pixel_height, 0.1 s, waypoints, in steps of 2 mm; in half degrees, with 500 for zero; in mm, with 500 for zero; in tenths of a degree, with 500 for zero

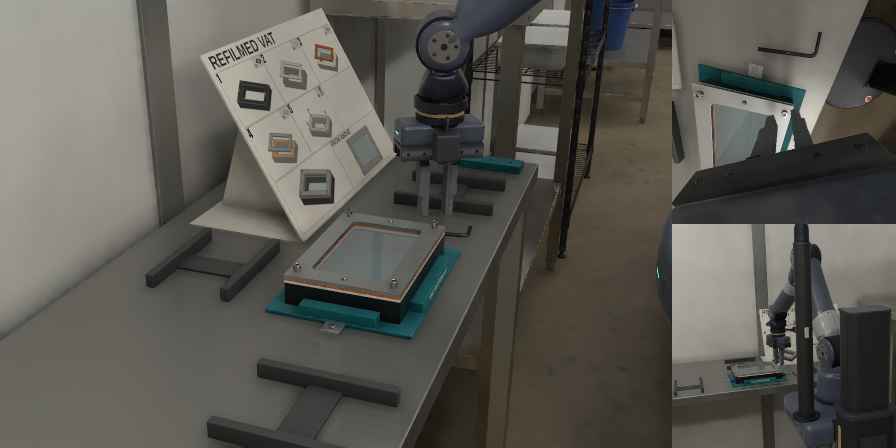R 131 441 1060, -1 100 0, 99 1 16, 22. Base. Camera 1382, 0 40 91, 100 1 0

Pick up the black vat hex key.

R450188477471555524501 B500499500
